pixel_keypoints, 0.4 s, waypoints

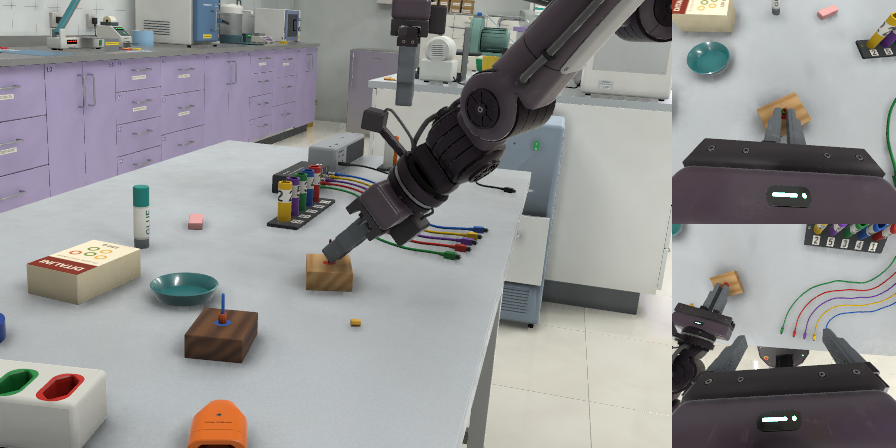R 93 -176 1008, -5 96 27, 11 -26 96, 110. L 2 31 913, -66 56 51, 49 -20 85, 7. Camera 313, 5 -96 -26

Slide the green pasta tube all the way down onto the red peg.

R575163500567309500569296500 L570454501505535499496542503
